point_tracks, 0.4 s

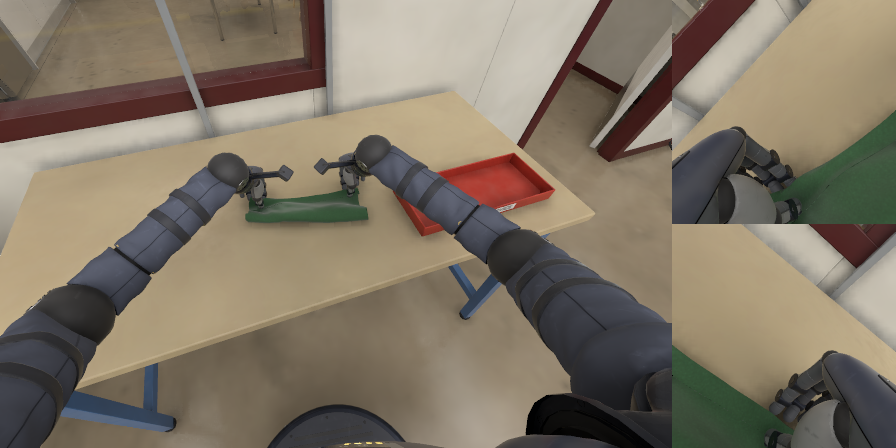R 32 -95 798, -1 61 80, -25 -77 59, 14, tips 15 30 124, 22 58 127, 3 60 127, -14 63 124, -32 64 112. L -193 -59 770, -1 61 79, 9 79 -60, 7, tips 16 -37 124, 22 -59 127, 4 -60 126, -14 -63 124, -32 -63 112. Base. Camera 585, 0 -62 -79
0: (348.9, 151.2, 0.702)
1: (348.8, 191.6, 0.788)
2: (345.3, 182.7, 0.808)
3: (0.015, 0.030, 0.124)
4: (0.022, 0.058, 0.127)
5: (0.003, 0.060, 0.127)
6: (-0.014, 0.063, 0.124)
7: (-0.032, 0.064, 0.112)
10: (249.4, 164.2, 0.674)
11: (259.3, 203.9, 0.761)
12: (260.0, 196.0, 0.778)
13: (0.016, -0.037, 0.124)
14: (0.022, -0.059, 0.127)
15: (0.004, -0.060, 0.126)
16: (-0.014, -0.063, 0.124)
17: (-0.032, -0.063, 0.112)
base: (0.000, 0.000, 0.000)

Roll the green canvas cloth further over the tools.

0: (348.7, 151.2, 0.702)
1: (351.9, 200.1, 0.770)
2: (341.9, 175.0, 0.825)
3: (0.015, 0.002, 0.125)
4: (0.021, 0.092, 0.126)
5: (0.004, 0.093, 0.125)
6: (-0.013, 0.092, 0.122)
7: (-0.028, 0.093, 0.108)
10: (249.5, 164.6, 0.675)
11: (258.4, 216.4, 0.738)
12: (261.1, 185.3, 0.803)
13: (0.015, 0.011, 0.121)
14: (0.021, -0.092, 0.126)
15: (0.004, -0.092, 0.125)
16: (-0.013, -0.092, 0.122)
17: (-0.027, -0.094, 0.108)
